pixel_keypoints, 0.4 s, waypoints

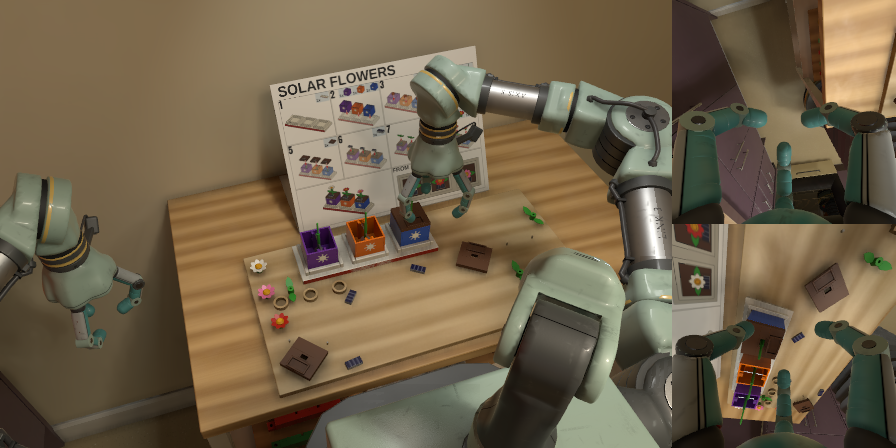R 172 -36 1021, 5 73 69, 8 68 -73, 78, tips 0 -46 146, 41 24 146, -41 24 147. L -344 144 844, 4 69 73, 82 -43 37, 42, tips 0 29 133, 25 -14 133, -25 -14 133. Base. Camera 847, -3 -69 -73

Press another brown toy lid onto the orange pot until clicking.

R618399490587461482637496504t500498500i500500500m500500500 L241567500291626501249659499t500500501i501500500m499500500 B500500500
